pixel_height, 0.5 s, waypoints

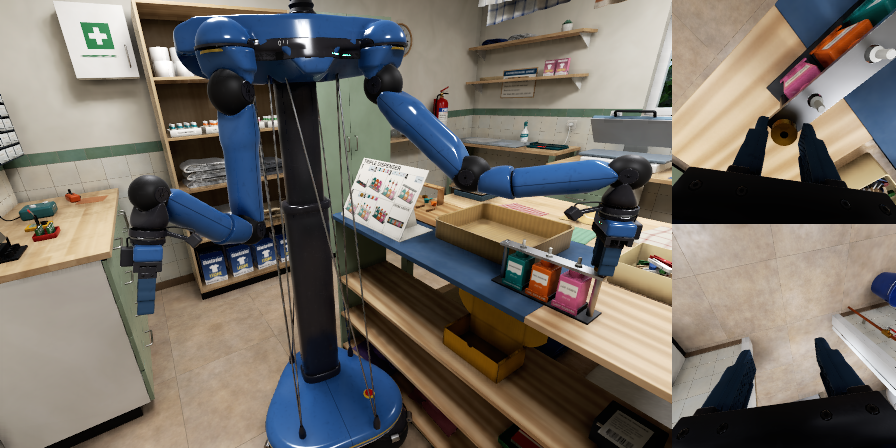R -414 374 572, -14 95 -29, 53 -18 -83, 69. L 609 409 687, 0 100 0, 36 0 93, 36. Base. Camera 555, -2 36 93, 100 5 0

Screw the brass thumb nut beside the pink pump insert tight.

R144301181 L602265146499375500500 B500500500
